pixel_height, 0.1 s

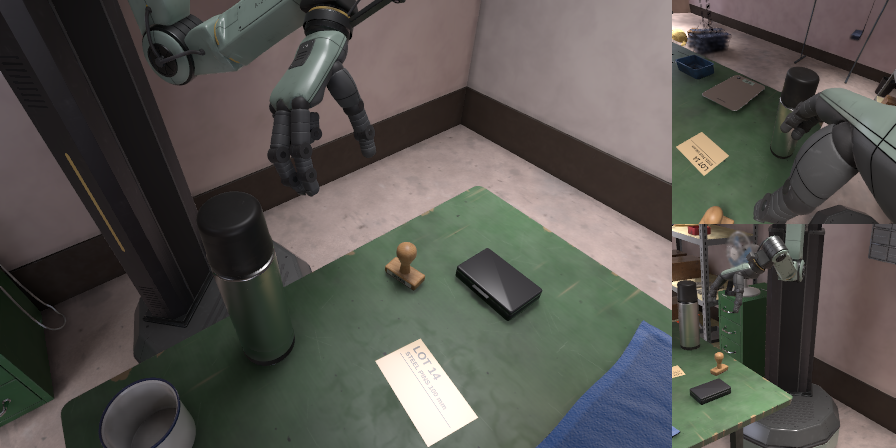R -16 330 463, 26 91 -32, -71 -4 -71, 97, tips 20 -2 149, 30 114 150, 8 115 150, -13 48 80. Camera 550, -4 69 72, 100 6 0

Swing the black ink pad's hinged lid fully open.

R375164218503504498499t500500500i500500500m500500500r500500500
